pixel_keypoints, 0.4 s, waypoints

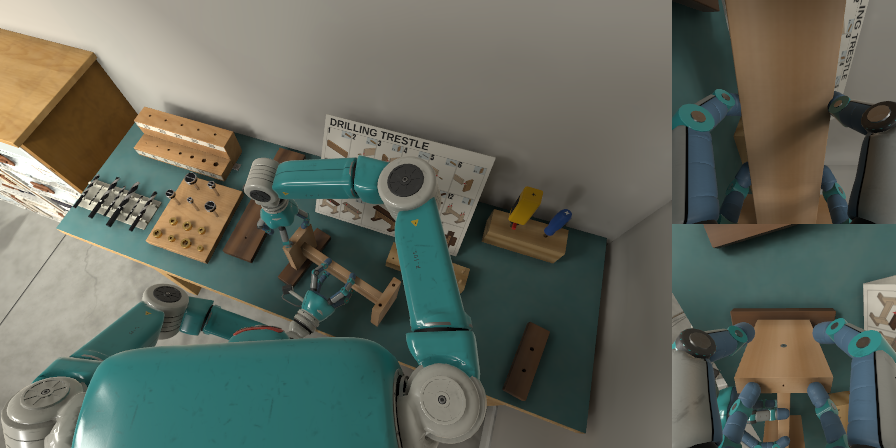R -120 10 955, 9 44 89, 98 -18 -1, 66, tips 0 -40 123, 39 0 124, 0 39 124, -39 0 124. L 10 127 981, 57 -75 34, -61 -67 -43, 78, tips 0 48 122, 44 0 122, 0 -44 122, -49 0 122. Base. Camera 1025, -7 -44 -90

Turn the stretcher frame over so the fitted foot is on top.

R440470499439508499464502500t500512500i487500500m500487500r513500500 L475631500493557503512588496t500455483i441497463m503558462r559497468 B500500500
